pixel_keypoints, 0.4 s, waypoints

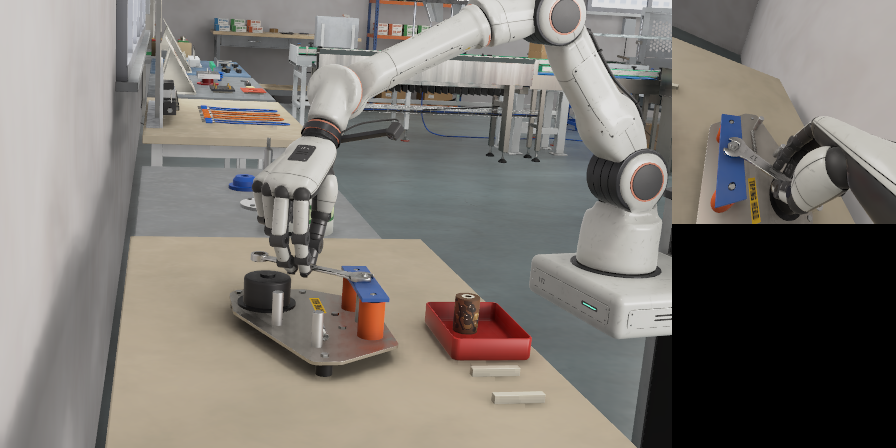R -50 57 1458, -4 99 16, -46 13 -88, 11, tips 21 50 176, 33 83 178, 9 82 178, -14 61 79, -31 60 72. Base. Camera 1347, 6 -97 -23

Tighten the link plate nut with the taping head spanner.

R495434526495545521484546532t502529489i498486495m499487494r500500500l501499501
